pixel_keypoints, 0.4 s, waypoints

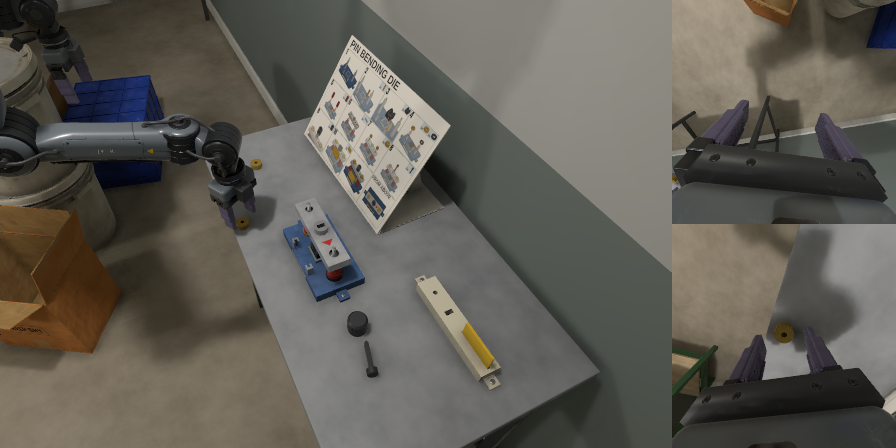R -224 -22 1042, 1 65 76, 58 -62 52, 54. L -684 -363 1188, 0 65 76, -3 -76 65, 94. Base. Camera 818, -1 -65 -76

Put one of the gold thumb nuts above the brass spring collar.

R397441519398505522414483513 L222231500 B500500500
